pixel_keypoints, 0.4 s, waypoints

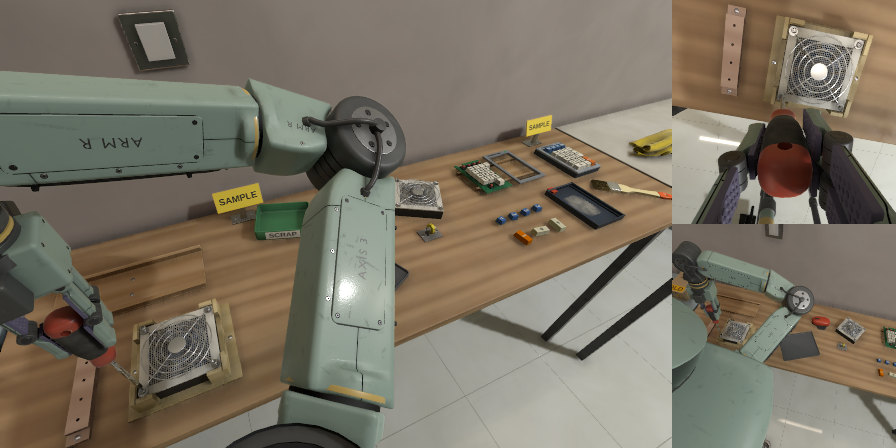R -287 122 347, 0 71 70, 83 -39 39, 31. Base. Head -20 44. Camera 538, 0 -72 -69

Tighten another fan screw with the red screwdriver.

R157563497228689483251636511 B500500500
